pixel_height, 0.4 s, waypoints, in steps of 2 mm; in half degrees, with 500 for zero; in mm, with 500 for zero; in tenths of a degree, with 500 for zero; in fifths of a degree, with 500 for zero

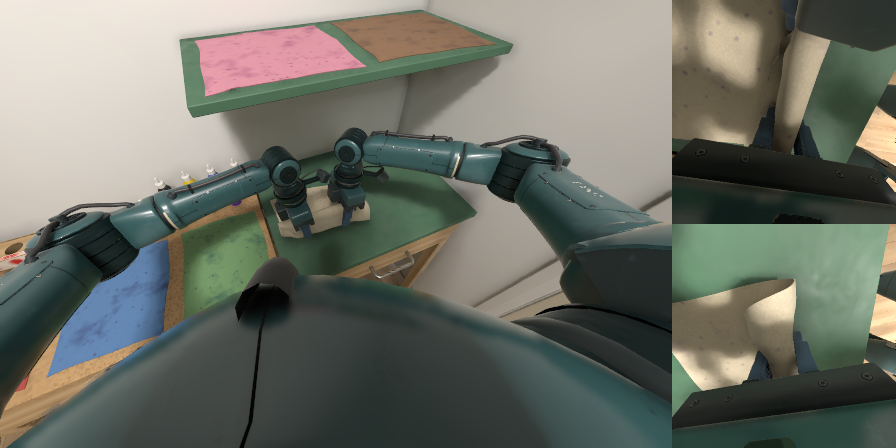R 20 490 377, -6 99 -12, 39 -9 -92, 26. L -81 491 338, 12 99 -1, 39 -6 -92, 24. Base. Head -13 54. Camera 1310, 0 81 59, 100 0 0

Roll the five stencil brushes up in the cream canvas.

R342215411480499492499 L305227411479500491498 B500500500
